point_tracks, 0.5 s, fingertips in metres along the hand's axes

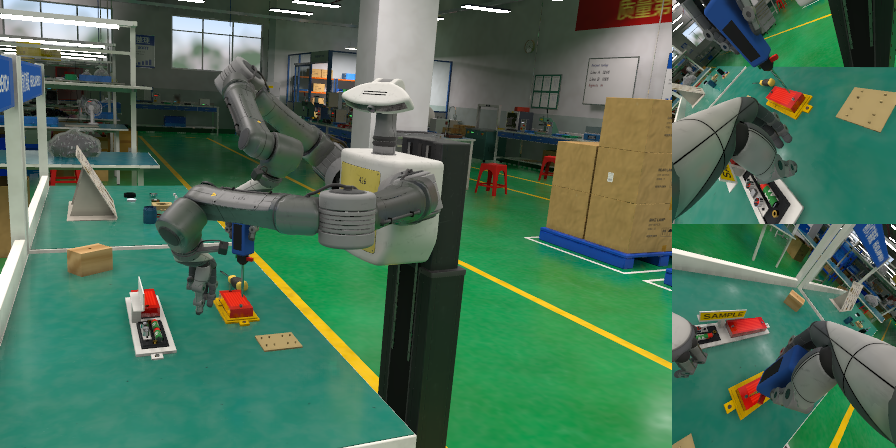R -228 23 1452, -4 98 20, -83 -14 53, 36, tips 14 23 133, 26 75 135, 7 76 135, -12 68 131. L -294 177 1322, -6 97 22, -7 21 -97, 28, tips 15 -28 135, 25 -73 135, 7 -73 135, -11 -43 71. Base. Camera 568, 6 -97 -21
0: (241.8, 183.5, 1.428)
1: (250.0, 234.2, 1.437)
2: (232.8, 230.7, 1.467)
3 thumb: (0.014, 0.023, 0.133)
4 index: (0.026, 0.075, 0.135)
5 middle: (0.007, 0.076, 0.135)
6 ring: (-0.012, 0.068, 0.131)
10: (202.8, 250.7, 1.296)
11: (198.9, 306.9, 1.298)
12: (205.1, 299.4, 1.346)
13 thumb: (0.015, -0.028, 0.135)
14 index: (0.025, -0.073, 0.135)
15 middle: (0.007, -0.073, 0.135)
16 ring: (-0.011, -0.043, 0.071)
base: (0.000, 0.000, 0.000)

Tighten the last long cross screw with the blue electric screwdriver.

0: (240.7, 190.7, 1.430)
1: (246.6, 240.8, 1.443)
2: (233.9, 238.1, 1.465)
3 thumb: (0.017, 0.060, 0.120)
4 index: (0.023, 0.052, 0.127)
5 middle: (0.006, 0.064, 0.131)
6 ring: (-0.011, 0.067, 0.131)
10: (202.8, 250.8, 1.296)
11: (198.9, 306.9, 1.299)
12: (205.1, 299.4, 1.345)
14 index: (0.025, -0.072, 0.135)
